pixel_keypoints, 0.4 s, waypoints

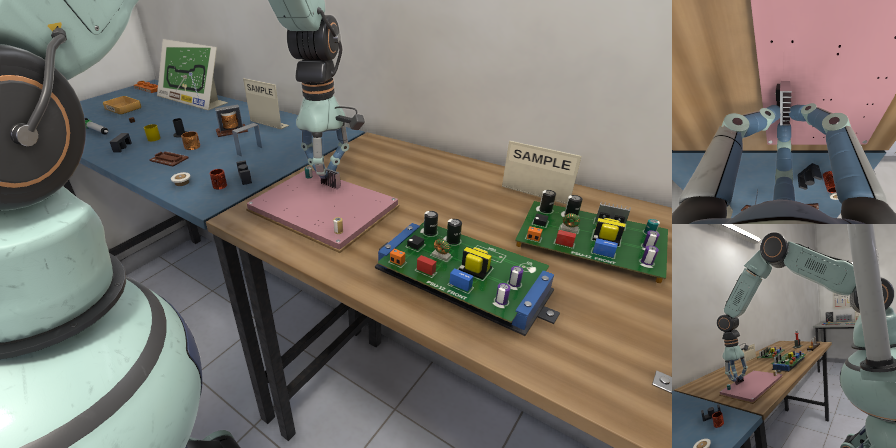R -22 -115 925, 6 83 55, -94 24 -25, 12, tips 0 -12 148, 12 8 147, -13 8 147. Base. Camera 467, -6 -83 -55

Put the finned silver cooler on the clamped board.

R483324493493409492484411496t500507497i495495498m503497499
